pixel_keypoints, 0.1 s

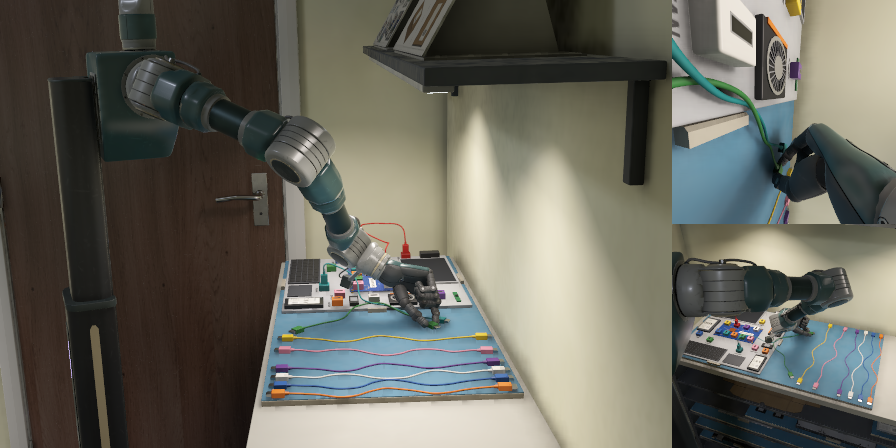R 188 193 1649, 38 79 -49, 88 -14 46, 3, tips 15 34 124, 16 60 125, 6 44 67, -9 40 59, -21 39 53. Camera 593, -3 -97 -23

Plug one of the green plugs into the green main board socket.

R565557502586631504592627502t502517494i503484494m500500498r500501498l500501498
